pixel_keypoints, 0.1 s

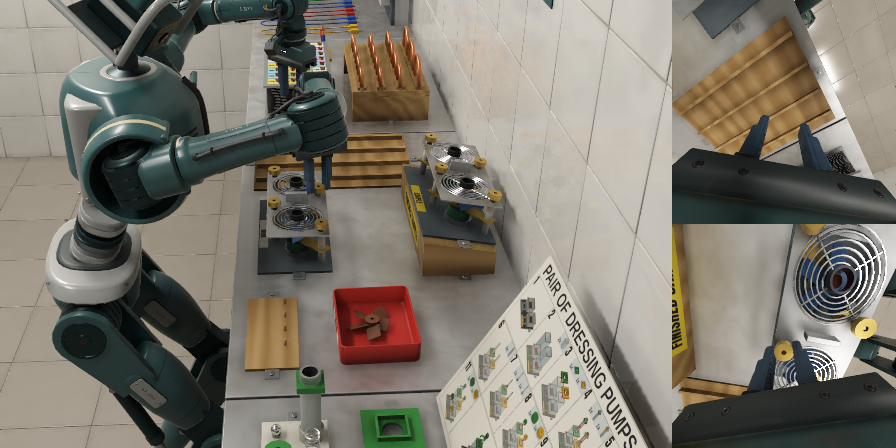R -36 -80 1792, 1 87 49, -88 24 -40, 24. L -100 -301 2023, 0 86 51, -75 -34 57, 42. Base. Camera 942, 0 -86 -51

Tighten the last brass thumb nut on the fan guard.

R480360500492434504471448495 L455229500
